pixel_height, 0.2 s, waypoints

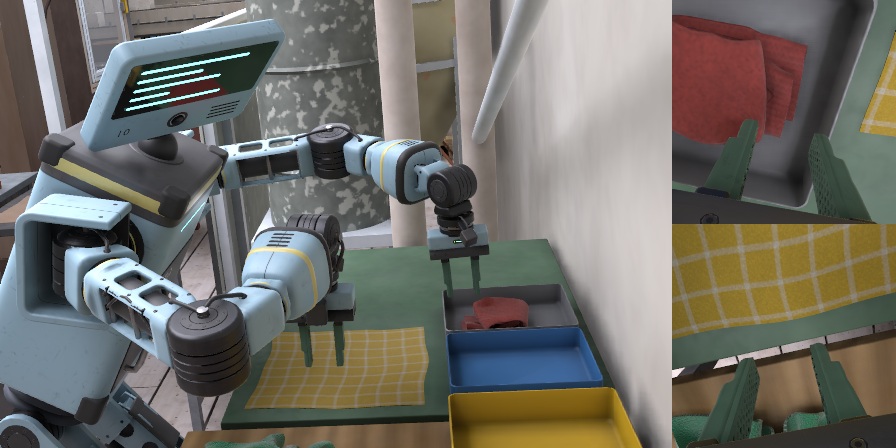R -77 622 1261, -1 100 1, 99 1 -10, 40. L 187 639 1540, 5 100 0, -99 5 9, 40. Base. Camera 720, -3 30 95, 100 9 0

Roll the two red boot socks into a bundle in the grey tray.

R323357098 L474291074499499495500
